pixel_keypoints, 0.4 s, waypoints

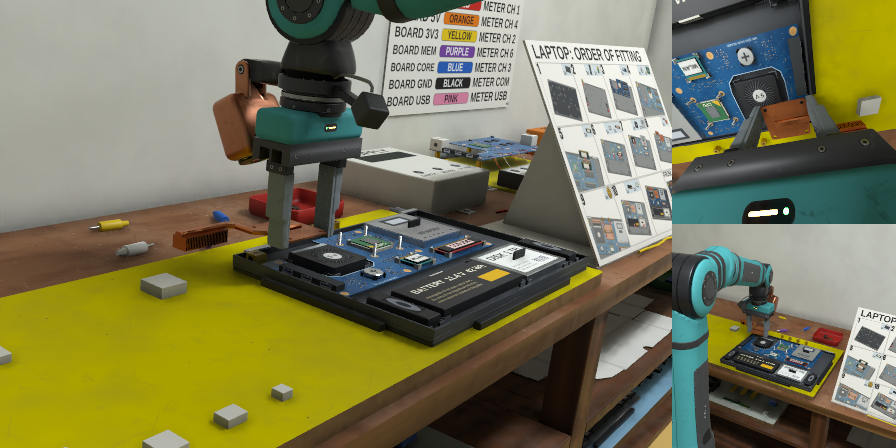R -34 5 796, -10 96 26, -62 15 -77, 59. Camera 1086, 10 -96 -27

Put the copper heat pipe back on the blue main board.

R547327574552487564517501581
